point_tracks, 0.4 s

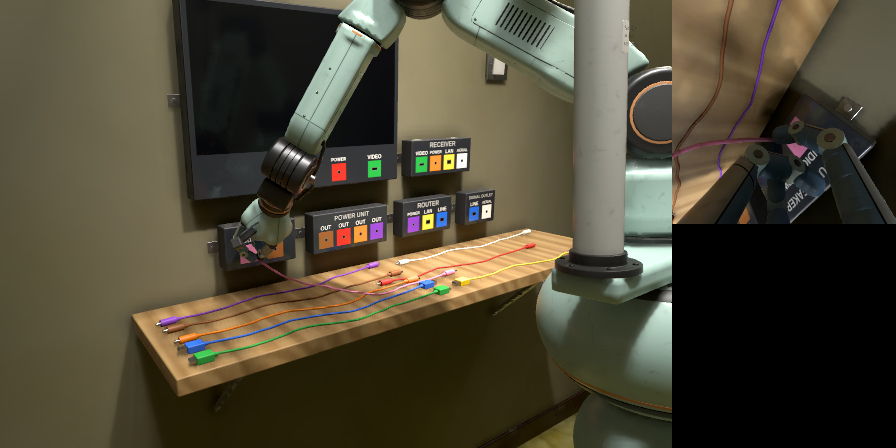R -163 62 1004, -35 63 69, -43 -77 48, 17, tips 0 29 103, 6 -8 137, -9 -7 138. Base. Camera 1171, -1 -98 -22
0: (268.6, 215.6, 0.921)
1: (256.6, 261.6, 0.995)
2: (250.1, 246.7, 1.013)
3: (0.000, 0.029, 0.103)
4: (0.006, -0.008, 0.137)
5: (-0.009, -0.007, 0.138)
base: (0.000, 0.000, 0.000)

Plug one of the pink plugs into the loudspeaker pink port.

0: (270.0, 217.2, 0.917)
1: (258.1, 264.0, 0.991)
2: (250.8, 247.5, 1.010)
3: (0.000, 0.029, 0.102)
4: (-0.015, -0.004, 0.125)
5: (0.012, -0.005, 0.127)
